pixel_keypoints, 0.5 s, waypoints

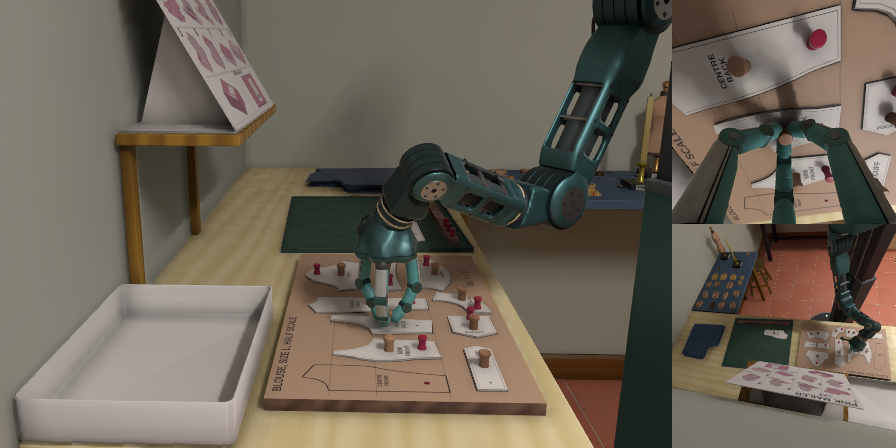R 77 140 1068, 1 97 25, 72 17 -67, 8, tips 0 -12 152, 12 7 152, -10 6 152. Base. Camera 455, 0 -96 -27

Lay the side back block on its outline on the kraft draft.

R548522500539629502556636498t500497500i503501501m497501500 B500500500
